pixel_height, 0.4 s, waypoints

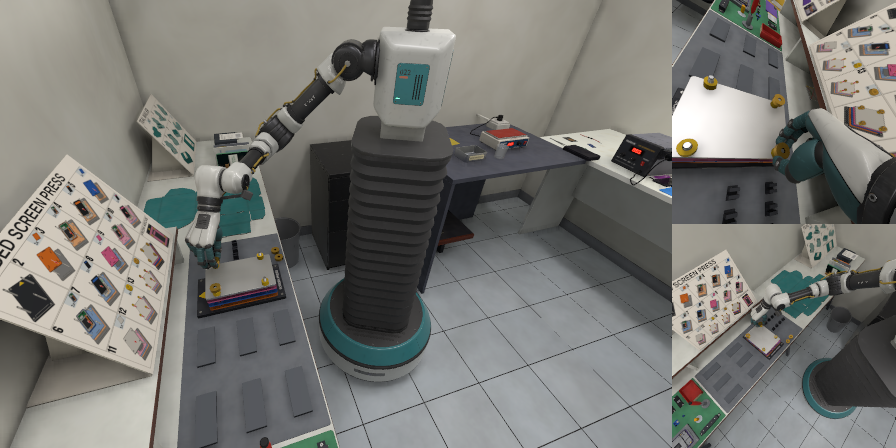R -322 615 647, 0 100 0, -13 0 -99, 17, tips 16 32 123, 23 63 125, 5 65 125, -10 40 62, -21 40 56. Base. Camera 702, 2 60 80, 100 -3 0

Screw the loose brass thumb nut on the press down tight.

R214258087500560500484t504533484i498483493m499481491r500500497l500500497 B500500500
